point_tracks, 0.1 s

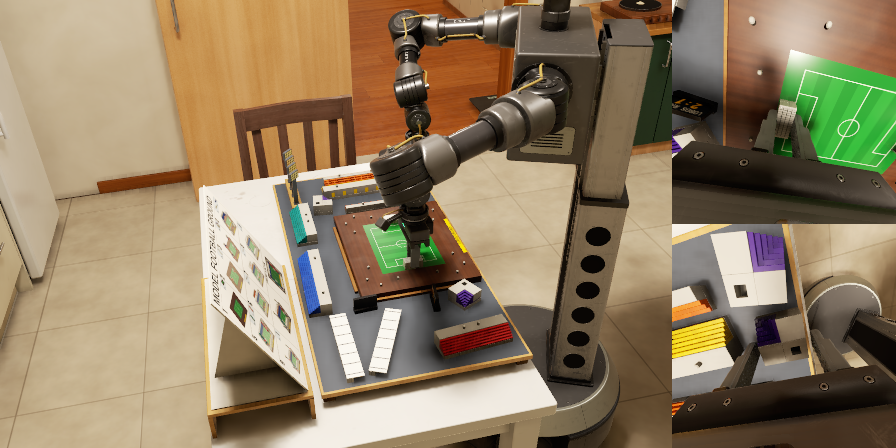R 244 -135 2027, 6 83 56, 98 -15 11, 70. L 191 87 1670, 5 83 56, -19 -54 82, 20. Base. Camera 1090, -6 -83 -56
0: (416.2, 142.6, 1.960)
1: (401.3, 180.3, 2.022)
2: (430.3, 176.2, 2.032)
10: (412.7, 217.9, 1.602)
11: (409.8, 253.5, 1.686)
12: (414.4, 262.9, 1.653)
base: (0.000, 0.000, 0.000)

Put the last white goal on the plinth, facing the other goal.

0: (416.1, 142.6, 1.960)
1: (407.7, 179.4, 2.024)
2: (423.9, 177.1, 2.029)
10: (412.6, 218.7, 1.604)
11: (408.9, 252.5, 1.693)
12: (415.2, 265.4, 1.648)
